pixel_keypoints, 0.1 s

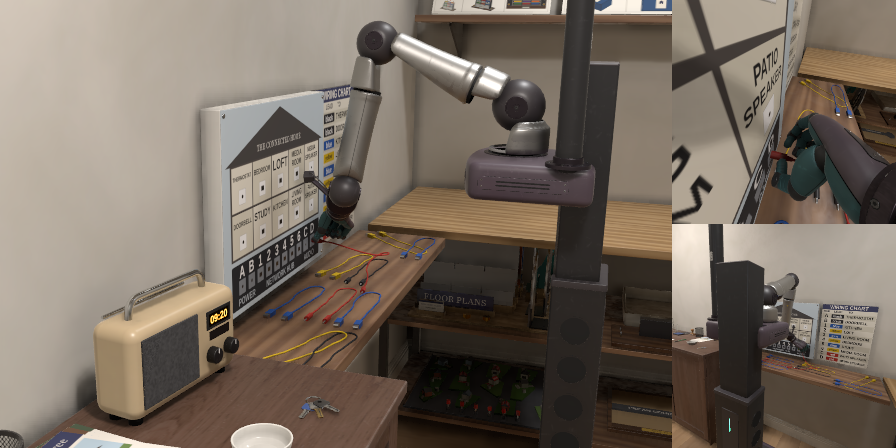R -45 41 2015, -48 76 44, 40 -26 88, 9, tips 17 30 106, 18 65 108, 6 43 74, -10 40 66, -21 39 60. Base. Camera 624, 1 -97 -24

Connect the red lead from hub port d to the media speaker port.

R511458498486515492489510497t500498500i500502500m500500500l500500500
